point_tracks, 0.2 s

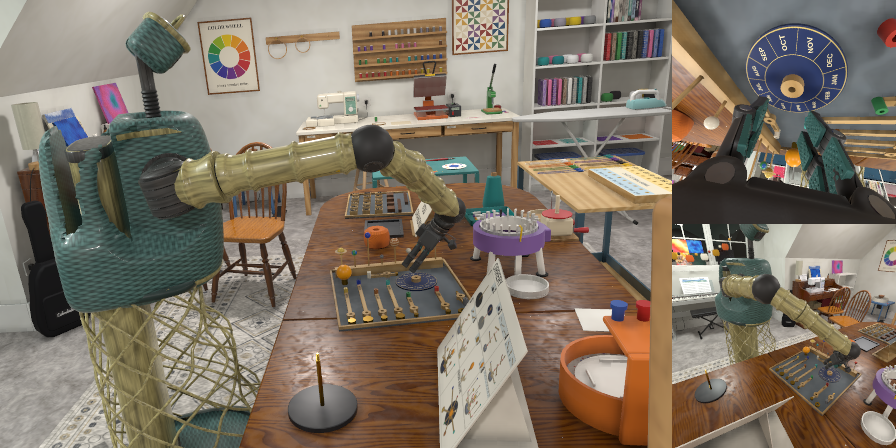R 258 125 1821, -45 73 51, -43 33 -84, 50. Base. Camera 1560, -8 -94 -32
0: (431.7, 234.4, 1.759)
1: (415.5, 256.4, 1.850)
2: (409.1, 264.4, 1.791)
base: (0.000, 0.000, 0.000)

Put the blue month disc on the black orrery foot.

0: (431.8, 235.3, 1.760)
1: (415.6, 257.3, 1.851)
2: (409.2, 265.4, 1.792)
